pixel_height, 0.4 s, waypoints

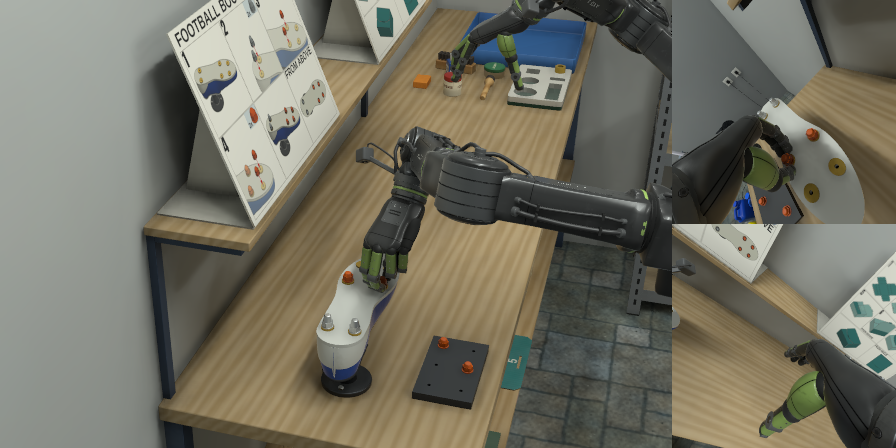R 273 714 1782, 0 100 0, -92 0 39, 96, tips 15 -12 123, 21 106 124, 4 106 125, -13 107 122, -28 104 102. L 73 933 1456, -1 100 0, 52 1 86, 18, tips 15 -30 124, 24 -63 125, 6 -63 125, -10 -40 66, -21 -39 59. Base. Camera 1074, 0 49 87, 100 0 0

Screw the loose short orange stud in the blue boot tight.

R486078360500500500500 L381277141500500499501t500500500i500501500m500500500r500500500l500500500 B500500500
